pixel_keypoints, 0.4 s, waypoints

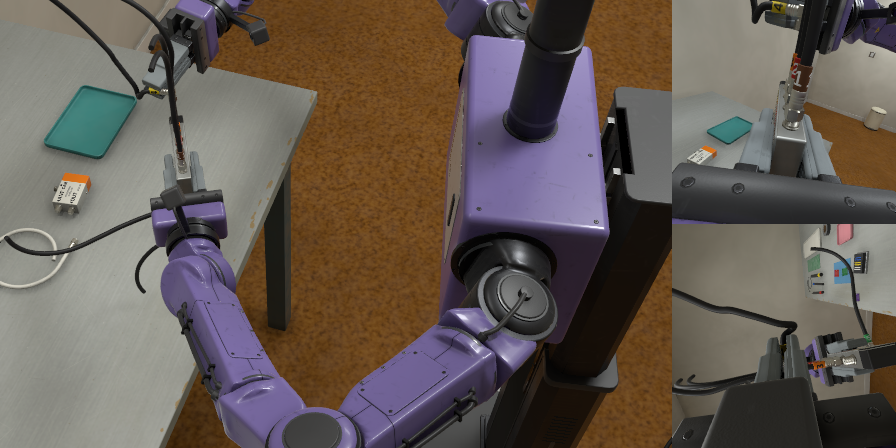R -242 -189 1217, -45 78 -45, -3 49 87, 7. L -215 -82 1263, -20 -77 61, 98 -13 15, 24. Camera 2049, 4 -63 -78

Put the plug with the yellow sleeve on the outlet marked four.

R366201500321283503322297497 L355510500354410498340412501
